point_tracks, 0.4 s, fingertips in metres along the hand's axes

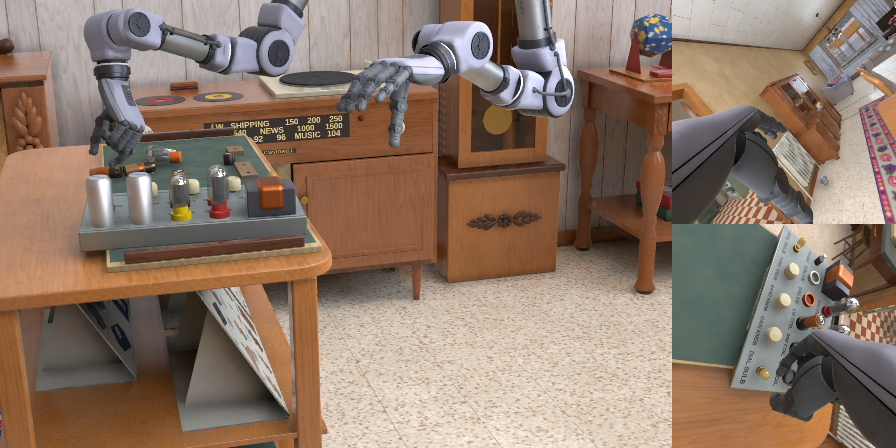R -425 -127 1844, -54 83 15, 82 56 -13, 13, tips 15 27 124, 22 66 126, 5 44 74, -11 40 66, -27 37 60. L 53 -153 1517, -39 91 -16, 63 39 67, 96, tips 15 12 123, 26 -105 124, 5 -106 125, -16 -106 122, -40 -102 103. Base. Camera 573, -2 -95 -31
0: (136.5, 98.4, 1.826)
1: (96.1, 148.9, 1.846)
2: (110.3, 158.9, 1.842)
3 thumb: (0.015, 0.027, 0.124)
4 index: (0.022, 0.066, 0.126)
5 middle: (0.005, 0.044, 0.074)
6 ring: (-0.011, 0.040, 0.066)
7 little: (-0.027, 0.037, 0.060)
10: (400.5, 51.7, 1.537)
11: (393.3, 138.9, 1.556)
12: (346.3, 103.5, 1.479)
13 thumb: (0.015, 0.012, 0.123)
14 index: (0.026, -0.105, 0.124)
15 middle: (0.005, -0.106, 0.125)
16 ring: (-0.016, -0.106, 0.122)
17 little: (-0.040, -0.102, 0.103)
base: (0.000, 0.000, 0.000)

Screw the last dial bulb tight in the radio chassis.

0: (127.3, 105.0, 1.833)
1: (95.5, 162.1, 1.848)
2: (112.5, 168.8, 1.853)
3 thumb: (0.014, 0.026, 0.124)
5 middle: (0.005, 0.043, 0.073)
6 ring: (-0.012, 0.040, 0.065)
7 little: (-0.027, 0.037, 0.059)
10: (400.7, 51.7, 1.537)
11: (393.5, 138.9, 1.556)
12: (346.4, 103.6, 1.479)
